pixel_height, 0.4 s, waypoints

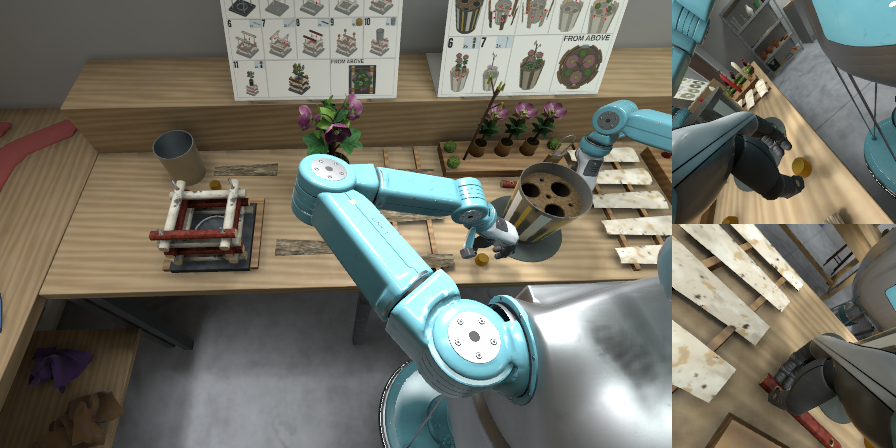R 612 765 570, -5 93 36, -9 36 -93, 13, tips 15 32 124, 21 60 125, 4 60 125. L 346 733 359, 0 100 0, -100 0 -3, 40, tips 15 -19 124, 24 -74 125, 6 -74 125. Base. Camera 787, 0 86 51, 100 1 0

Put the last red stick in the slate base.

R569198021499533500487t501513496i500492497m500497498 L485251054500500500501t500500501i500500501m500500500 B500500500
